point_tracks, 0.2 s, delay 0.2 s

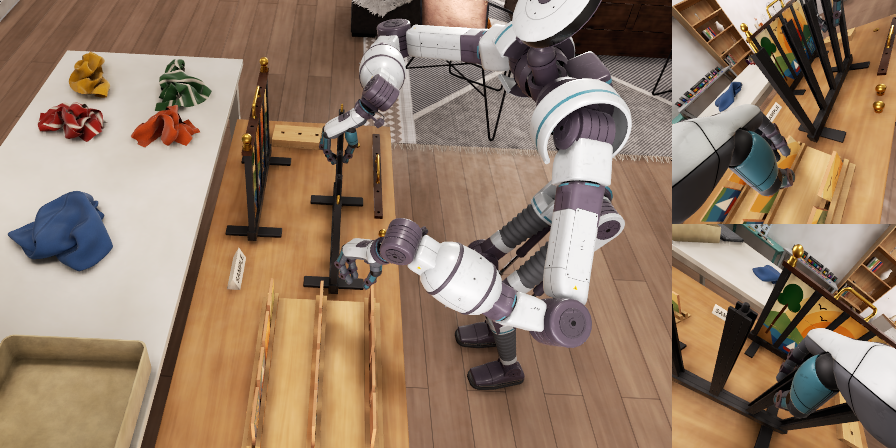R 9 -204 2010, -2 74 68, -100 -5 3, 15, tips 21 39 153, 31 73 154, 6 74 154. L 61 143 1695, -5 74 67, 78 45 -44, 23, tips 21 -36 153, 30 -80 155, 6 -80 154. Base. Camera 1453, 4 -74 -67
0: (338.5, 124.0, 1.929)
1: (343.4, 156.9, 2.009)
2: (332.2, 156.5, 2.010)
3: (0.021, 0.039, 0.153)
4: (0.031, 0.073, 0.154)
5: (0.006, 0.074, 0.154)
10: (362.0, 244.6, 1.615)
11: (365.3, 281.9, 1.686)
12: (352.1, 273.8, 1.705)
13: (0.021, -0.036, 0.153)
14: (0.030, -0.080, 0.155)
15: (0.006, -0.080, 0.154)
base: (0.000, 0.000, 0.000)

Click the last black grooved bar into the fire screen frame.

0: (339.3, 114.4, 1.905)
1: (344.4, 148.0, 1.986)
2: (332.6, 147.5, 1.987)
3: (0.021, 0.037, 0.152)
4: (0.031, 0.076, 0.153)
5: (0.006, 0.077, 0.154)
10: (368.7, 277.4, 1.572)
11: (372.6, 312.7, 1.647)
12: (356.6, 306.8, 1.658)
15: (0.006, -0.080, 0.155)
